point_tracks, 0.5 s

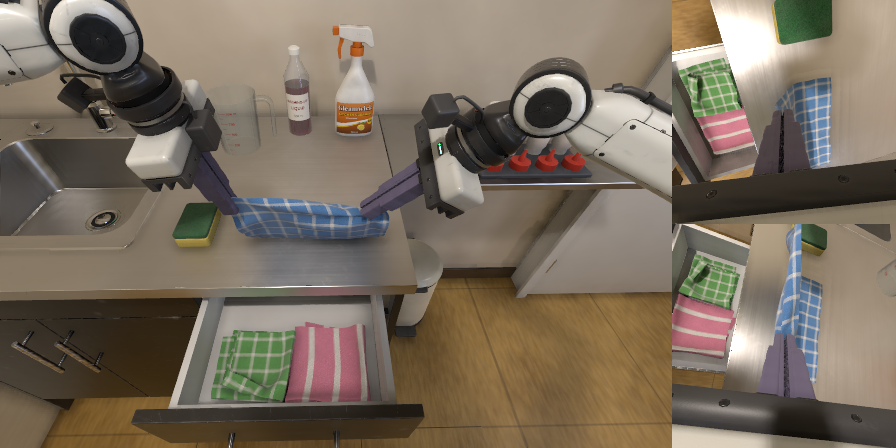R 54 -25 484, -58 37 73, 1 -89 46, 2. L -163 -30 472, 14 52 84, 0 -85 52, 2. Base. Head 0 46. Camera 1370, 0 -70 -72
0: (431.5, 168.8, 0.397)
1: (370.1, 213.2, 0.479)
2: (369.4, 200.9, 0.490)
10: (185.1, 146.0, 0.371)
11: (229.4, 197.5, 0.478)
12: (226.8, 209.3, 0.466)
base: (0.000, 0.000, 0.000)
head: (0.001, 0.801)

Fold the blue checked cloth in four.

0: (432.9, 190.2, 0.389)
1: (370.8, 234.9, 0.468)
2: (369.8, 221.6, 0.480)
10: (182.7, 168.1, 0.365)
11: (227.1, 220.2, 0.468)
12: (224.4, 231.2, 0.456)
head: (0.001, 0.799)
